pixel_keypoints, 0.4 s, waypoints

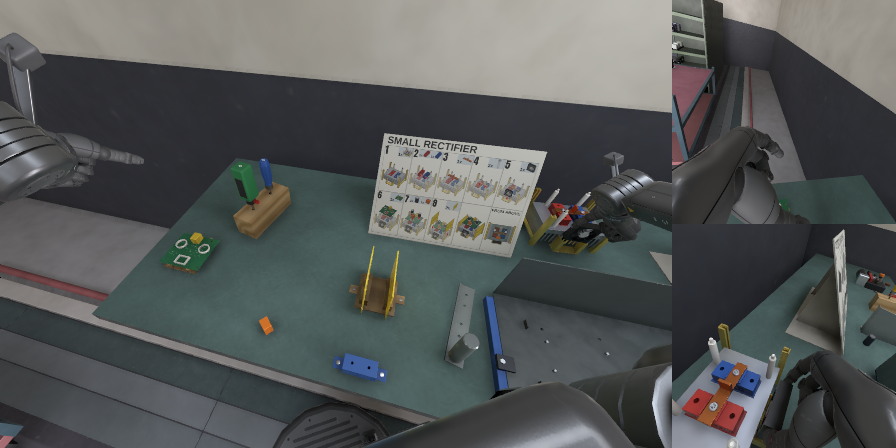R 681 9 704, 2 34 94, 98 18 -8, 36, tips 15 13 124, 15 82 125, 6 45 63, -10 43 56, -22 42 51. L -389 -114 450, 13 -11 99, 99 11 -11, 54, tips 15 1 125, 15 -92 126, 6 -43 72, -10 -40 64, -21 -39 58. Base. Head -16 47. Camera 632, 0 -68 -73

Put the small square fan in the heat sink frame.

R797478506743501505758506506t502520497i502479497m500500500r500500500l501499501 L181378500293402500255396500t500500500i499499500m499500500r500500500l500500500 B500500500 E500500
